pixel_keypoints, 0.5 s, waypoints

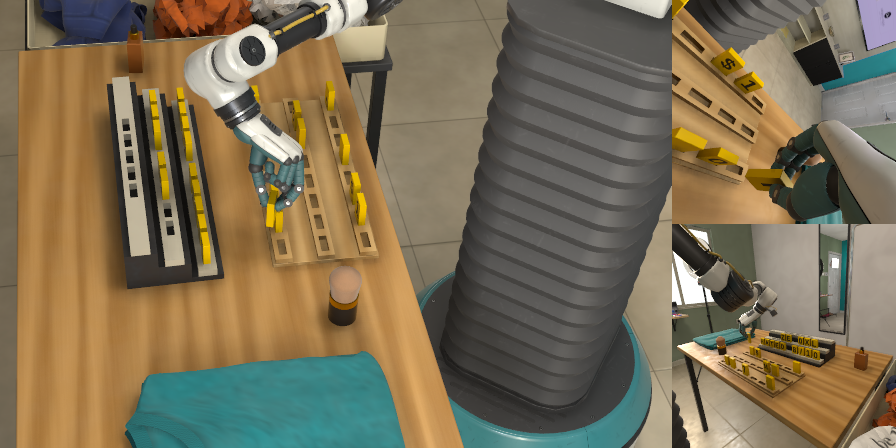R -97 -38 1729, -11 93 34, 99 13 -2, 6, tips 15 36 124, 24 57 125, 7 57 126, -9 40 59, -21 40 54. Base. Camera 1322, 6 -70 -71

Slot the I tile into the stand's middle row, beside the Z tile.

R433350486398437500403449494t502513495i499494498m499493497r499501498l500502498 B500500500
